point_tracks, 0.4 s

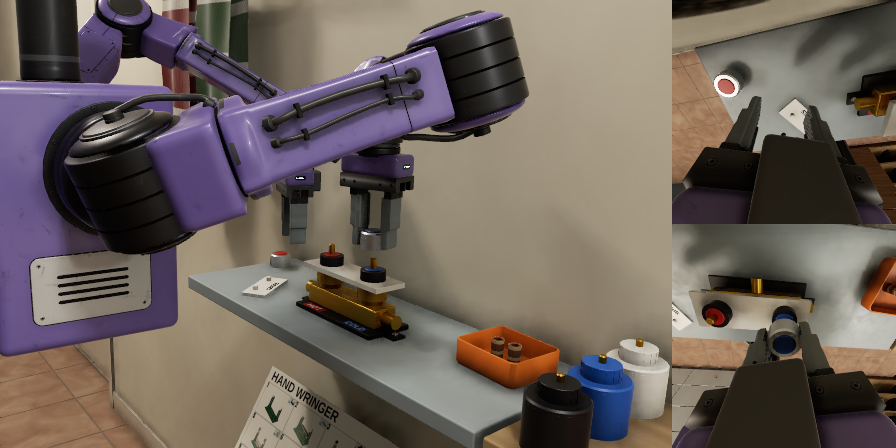R 56 20 931, -3 98 21, 80 14 -58, 38. L -77 16 1174, -2 98 21, 28 20 -94, 56. Base. Camera 347, 3 -98 -21
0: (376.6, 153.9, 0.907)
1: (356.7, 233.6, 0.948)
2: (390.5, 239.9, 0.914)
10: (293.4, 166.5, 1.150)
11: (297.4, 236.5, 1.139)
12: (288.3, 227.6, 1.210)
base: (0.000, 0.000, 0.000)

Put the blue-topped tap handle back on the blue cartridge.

0: (376.9, 154.0, 0.907)
1: (359.7, 234.3, 0.945)
2: (387.7, 239.5, 0.917)
10: (279.0, 179.9, 1.226)
11: (288.3, 245.1, 1.221)
12: (269.3, 237.0, 1.282)
